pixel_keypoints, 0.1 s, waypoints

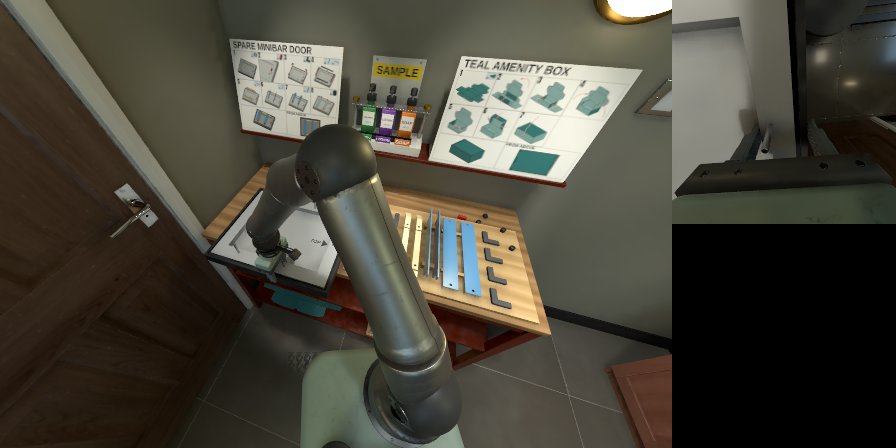R -192 152 747, 0 65 76, -31 72 -62, 62. Base. Camera 697, 0 -66 -76

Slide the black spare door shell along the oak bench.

R433540493446557490436584498 B500500500
